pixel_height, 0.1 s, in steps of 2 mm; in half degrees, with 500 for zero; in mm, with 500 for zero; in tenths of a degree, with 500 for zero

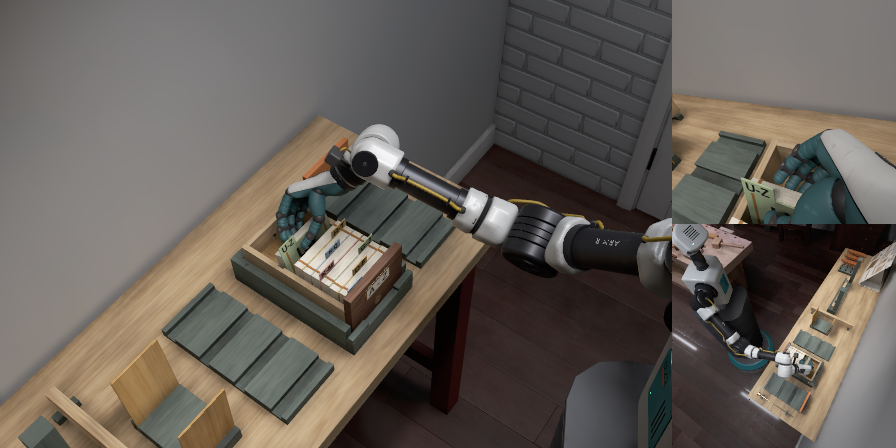R -138 1133 893, -29 71 -64, -84 14 53, 26, tips 14 25 124, 21 67 125, 4 67 125, -13 68 122, -28 69 109. Base. Camera 2123, -4 78 63, 100 6 0

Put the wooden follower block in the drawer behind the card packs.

R297235499500500500499t501501500i500500500m500500500r500501500l500500500 B500500500
